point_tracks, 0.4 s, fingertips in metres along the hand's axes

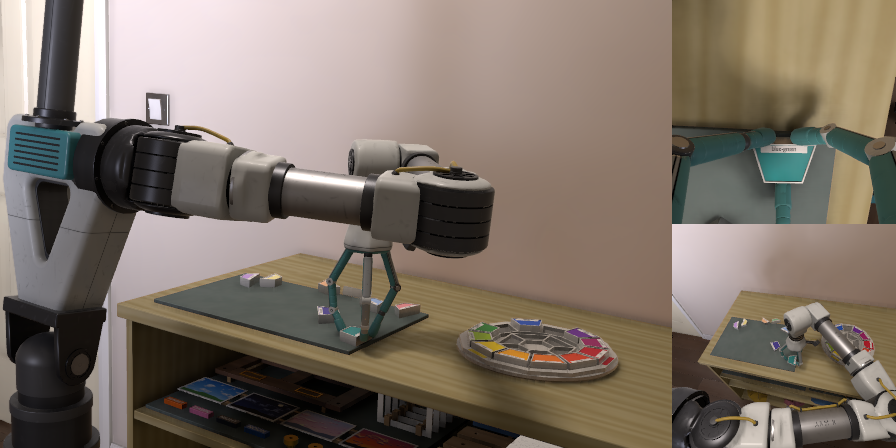R 48 184 1485, -4 98 19, -88 6 -48, 35, tips 0 -16 200, 12 7 200, -37 20 200. Base. Camera 494, 4 -98 -19
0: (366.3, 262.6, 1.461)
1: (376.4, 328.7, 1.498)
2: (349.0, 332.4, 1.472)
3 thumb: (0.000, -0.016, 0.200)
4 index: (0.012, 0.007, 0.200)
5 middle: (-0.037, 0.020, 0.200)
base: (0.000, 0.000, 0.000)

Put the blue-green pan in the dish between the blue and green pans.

0: (371.6, 239.9, 1.456)
1: (377.8, 307.2, 1.489)
2: (358.1, 309.6, 1.470)
3 thumb: (0.000, -0.015, 0.200)
4 index: (0.010, 0.008, 0.200)
5 middle: (-0.029, 0.016, 0.200)
